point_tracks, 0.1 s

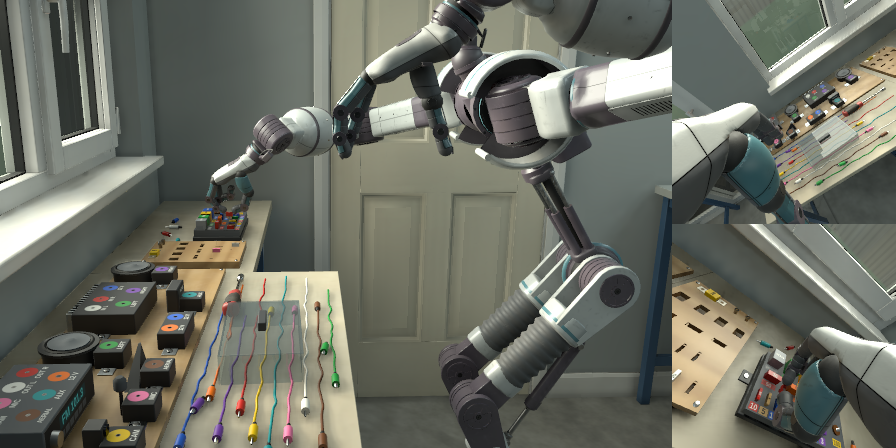R -296 -31 1782, -5 94 33, -100 -6 1, 3, tips 24 41 134, 27 73 136, 9 56 79. L 85 -114 921, 0 97 25, 100 1 -1, 119, tips 22 14 152, 30 -130 154, 6 -130 154. Base. Camera 487, 0 -97 -25
0: (228.0, 169.7, 1.742)
1: (232.4, 212.0, 1.782)
2: (224.0, 211.5, 1.782)
3: (0.024, 0.041, 0.134)
4: (0.027, 0.073, 0.136)
5: (0.009, 0.056, 0.079)
10: (396.6, 56.5, 0.891)
11: (442.9, 143.4, 0.921)
12: (345.6, 142.9, 0.921)
13: (0.022, 0.014, 0.152)
14: (0.030, -0.130, 0.154)
15: (0.006, -0.130, 0.154)
base: (0.000, 0.000, 0.000)

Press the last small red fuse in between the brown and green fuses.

0: (231.2, 167.0, 1.788)
1: (234.8, 208.3, 1.828)
2: (227.8, 207.8, 1.828)
3: (0.026, 0.051, 0.129)
4: (0.029, 0.063, 0.131)
10: (396.4, 56.4, 0.891)
11: (442.8, 143.2, 0.921)
12: (345.6, 142.9, 0.922)
